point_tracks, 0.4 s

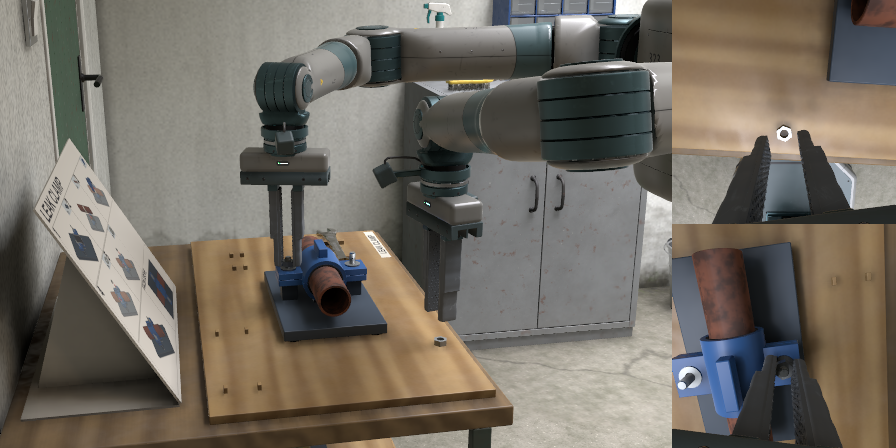R -73 50 1387, 1 96 28, -100 -2 9, 16. L 145 115 1263, 0 96 29, -38 -27 88, 29. Base. Camera 1342, -1 -96 -29
0: (285.0, 179.5, 1.352)
1: (298.8, 256.2, 1.385)
2: (275.3, 255.8, 1.388)
10: (441.8, 223.2, 1.228)
11: (430.9, 299.8, 1.285)
12: (447.9, 312.1, 1.241)
base: (0.000, 0.000, 0.000)

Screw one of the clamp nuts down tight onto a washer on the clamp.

0: (284.5, 175.0, 1.351)
1: (303.5, 251.4, 1.386)
2: (269.9, 252.1, 1.384)
10: (441.8, 223.2, 1.228)
11: (430.9, 299.9, 1.285)
12: (447.9, 312.1, 1.241)
